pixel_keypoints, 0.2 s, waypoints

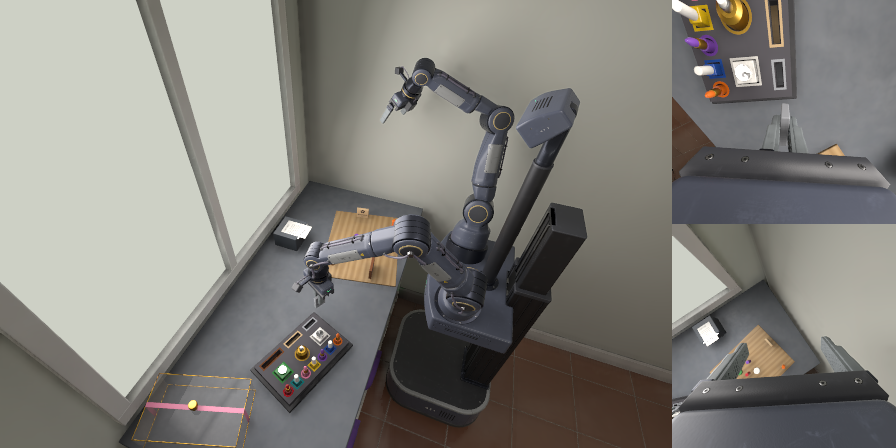R 225 -424 1384, -31 38 87, 77 -44 46, 105. L -58 260 1239, 0 73 69, -62 -54 57, 10. Base. Camera 1169, 0 -72 -70

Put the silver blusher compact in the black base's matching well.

R571305500 L473594488473622486477628492 B500500500
